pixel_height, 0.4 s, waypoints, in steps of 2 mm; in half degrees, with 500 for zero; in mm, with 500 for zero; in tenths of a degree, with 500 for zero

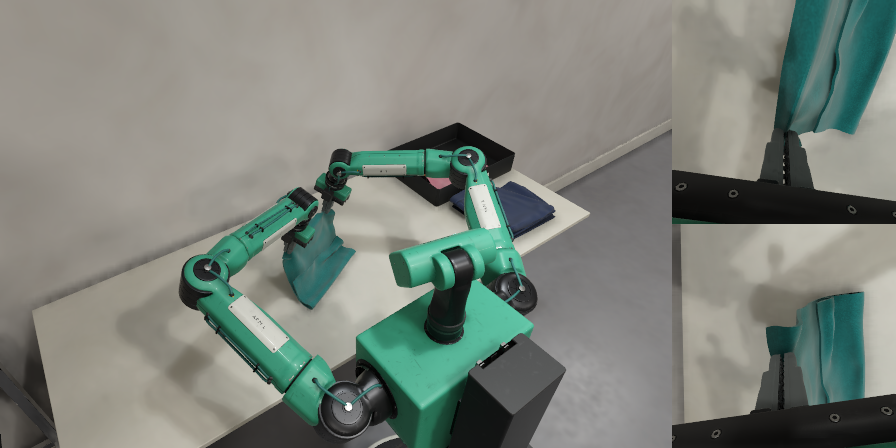R -64 993 1237, -26 95 14, 84 30 -46, 3. L -176 991 1044, -28 95 15, 84 31 -45, 3. Base. Camera 2039, -2 65 76, 100 3 0

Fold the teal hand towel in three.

R327206528499500500497 L289246529500500499497 B500500499
